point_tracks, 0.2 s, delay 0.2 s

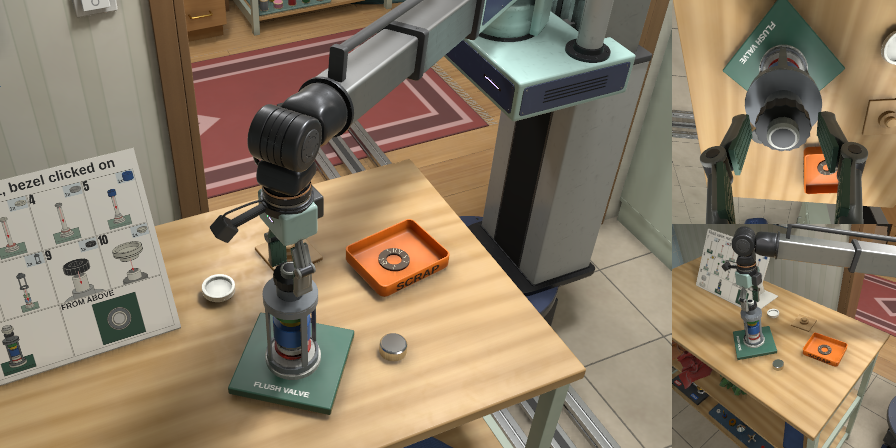R -65 66 1155, -1 75 66, -54 -56 63, 58. Camera 1021, 1 -75 -66
0: (286.5, 204.7, 1.076)
1: (303.2, 287.2, 1.131)
2: (275.3, 253.9, 1.180)

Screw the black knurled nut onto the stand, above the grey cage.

0: (286.3, 204.8, 1.076)
1: (316.7, 270.3, 1.156)
2: (261.1, 270.3, 1.155)
